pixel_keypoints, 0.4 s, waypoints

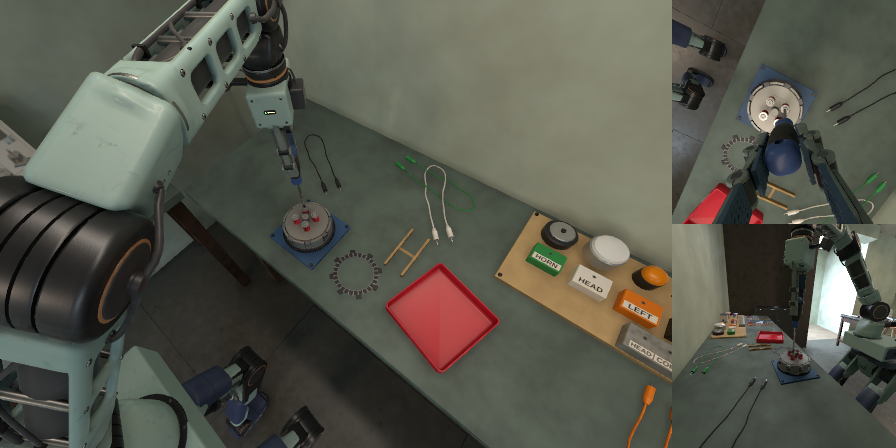R -91 -128 607, 7 53 85, -4 -85 53, 31. Base. Camera 689, -9 -53 -84

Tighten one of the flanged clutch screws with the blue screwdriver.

R438332505445413518462398492 B500500500
